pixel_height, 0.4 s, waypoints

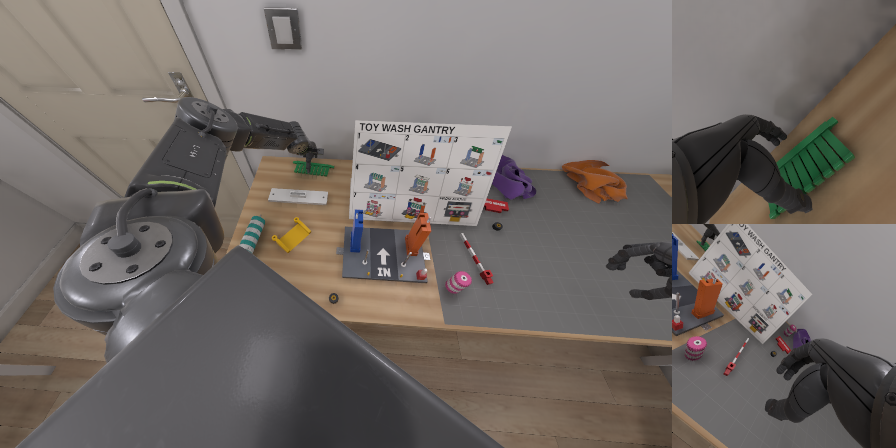R 491 365 131, 0 100 0, 2 0 100, 34, tips 13 16 104, 20 62 105, 5 62 105, -8 34 55, -18 33 50. L -95 587 670, 0 100 0, -18 0 -98, 74, tips 12 4 104, 20 -82 105, 5 -82 105, -8 -33 55, -18 -33 50. Base. Head 36 56. Camera 623, 0 83 55, 100 0 0

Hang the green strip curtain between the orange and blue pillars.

R628278258t500500500i500500500m500500500r500500500l500500500 L311166012500500500499t500500500i500499500m500500500r500500500l501500499 B500500500
